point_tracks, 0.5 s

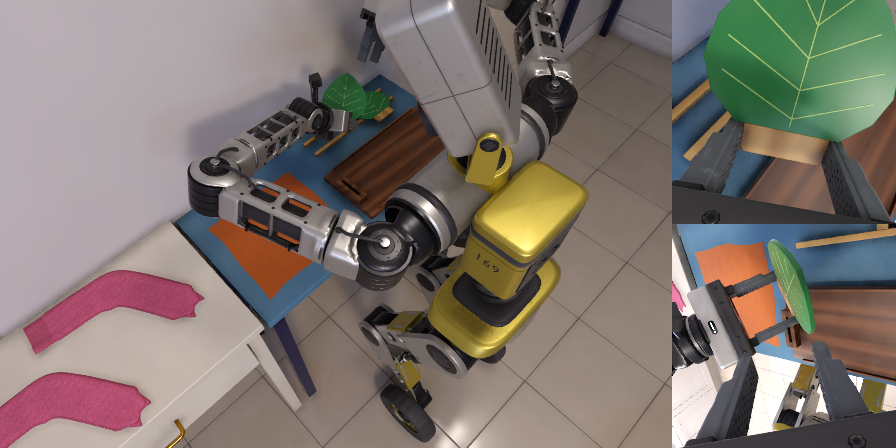R 76 -382 1109, -32 82 48, 59 -23 78, 43. L 13 -249 1202, 38 -12 92, 92 17 -36, 59. Base. Camera 1796, -8 -54 -84
0: (387.8, 0.7, 1.052)
1: (360.6, 54.7, 1.085)
2: (375.4, 55.8, 1.134)
10: (320.4, 118.0, 1.092)
11: (355.3, 123.4, 1.188)
12: (325.8, 120.4, 1.217)
base: (0.000, 0.000, 0.000)

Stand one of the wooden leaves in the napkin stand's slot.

0: (384.0, 3.0, 1.046)
1: (356.9, 57.3, 1.079)
2: (371.9, 58.3, 1.128)
10: (312.5, 122.3, 1.081)
11: (352.7, 125.0, 1.165)
12: (329.8, 114.5, 1.193)
